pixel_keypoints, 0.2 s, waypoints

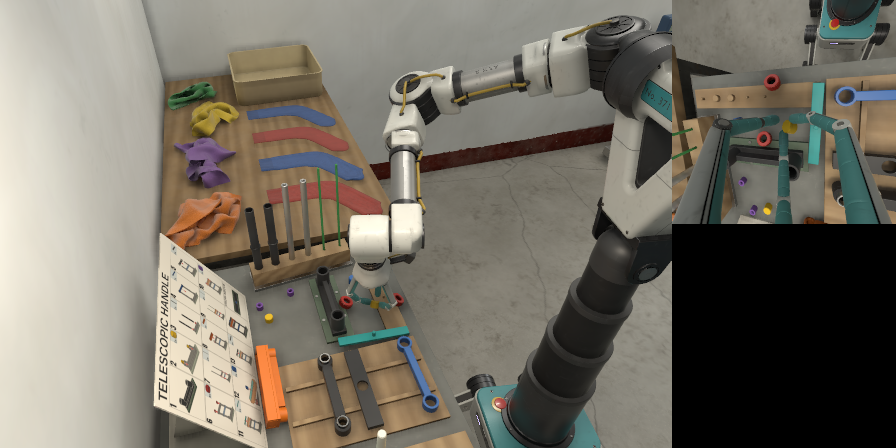R 95 179 1116, 12 54 83, -30 82 -49, 18, tips 0 -15 199, 14 7 200, -14 8 200. Base. Camera 951, -2 -76 -65

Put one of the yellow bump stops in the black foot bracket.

R531587485533603490532618498t500501500i485499495m516497495
